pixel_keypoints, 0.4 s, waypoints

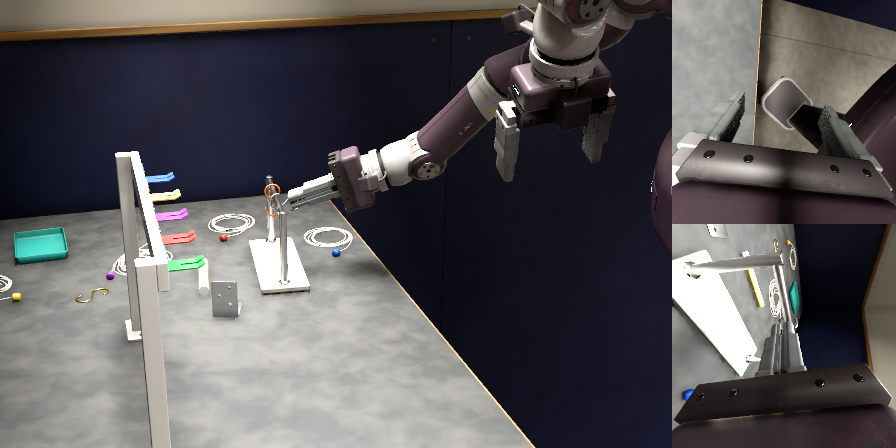R -65 -44 1535, -94 31 15, -34 -86 -39, 2. L 243 -77 1047, 6 69 72, 97 -21 12, 94. Base. Camera 1532, -1 -94 -35

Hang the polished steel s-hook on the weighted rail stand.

R528438493464474501459453499 L722272500756384500663414500 B500500500
